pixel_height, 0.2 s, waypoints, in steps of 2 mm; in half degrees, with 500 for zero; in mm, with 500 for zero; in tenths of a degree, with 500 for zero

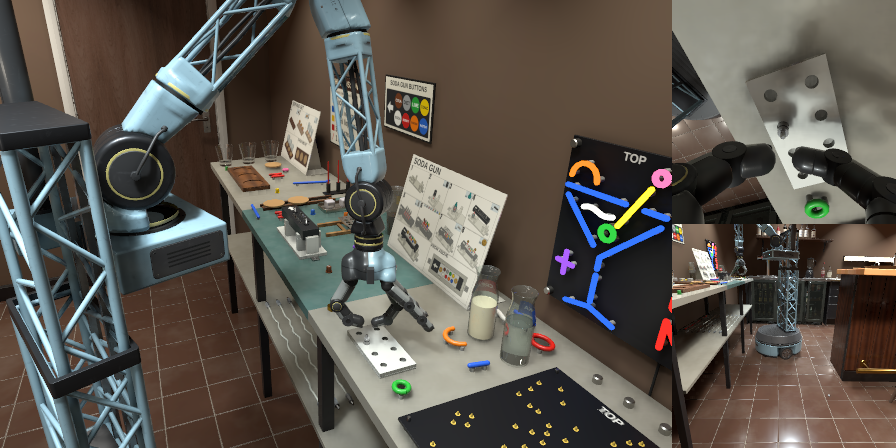R 68 594 891, 0 99 -11, 100 0 0, 13, tips 0 -19 158, 30 123 159, 0 17 160, -30 124 157. Base. Camera 1554, 0 37 93, 100 0 0

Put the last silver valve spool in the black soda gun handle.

R367328475500500500501t500500500i500503498m500500500r500500501 B500500500
